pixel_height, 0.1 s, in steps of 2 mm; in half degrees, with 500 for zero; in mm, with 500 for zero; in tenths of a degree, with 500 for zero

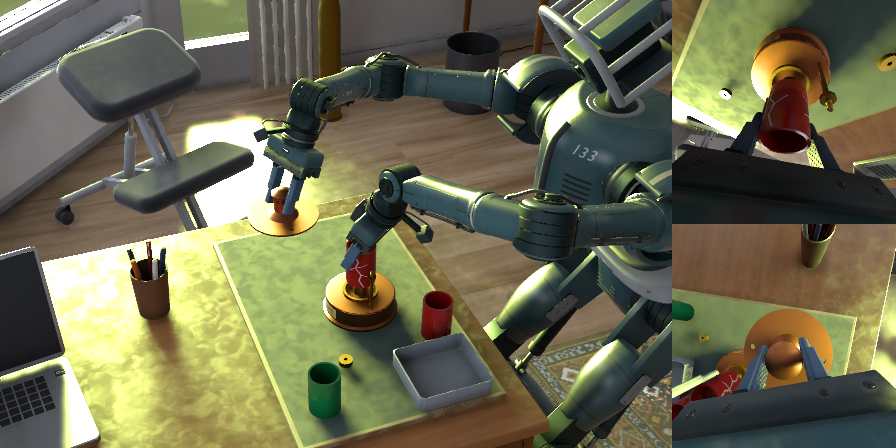R -110 1028 1461, -29 92 -26, -67 0 74, 41. L 35 1094 1386, -35 91 23, -55 0 -84, 55. Base. Camera 1973, 0 59 80, 100 0 0

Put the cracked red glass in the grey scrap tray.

R279201473500500500485 L367235457500495500494 B500500500
